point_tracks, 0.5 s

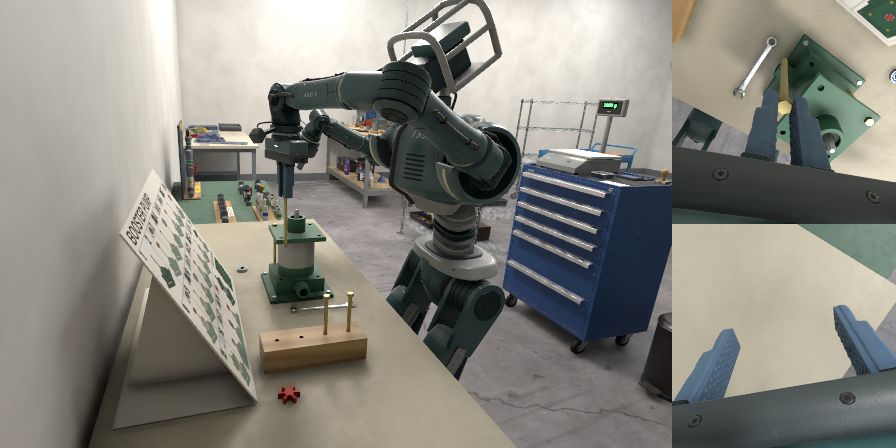R -156 -206 1571, -48 74 47, 47 -24 85, 79. L -117 -74 985, -4 96 29, -62 -25 74, 12. Base. Camera 523, 4 -96 -29
0: (307.2, 139.8, 1.515)
1: (285.1, 168.8, 1.529)
2: (299.9, 165.2, 1.614)
10: (284.8, 138.4, 0.950)
11: (280.9, 189.8, 0.997)
12: (288.1, 192.5, 0.973)
base: (0.000, 0.000, 0.000)

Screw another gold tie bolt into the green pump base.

0: (307.3, 140.0, 1.514)
1: (285.1, 168.9, 1.529)
2: (299.9, 165.3, 1.613)
10: (280.5, 128.0, 1.007)
11: (277.4, 177.6, 1.047)
12: (283.5, 178.7, 1.036)
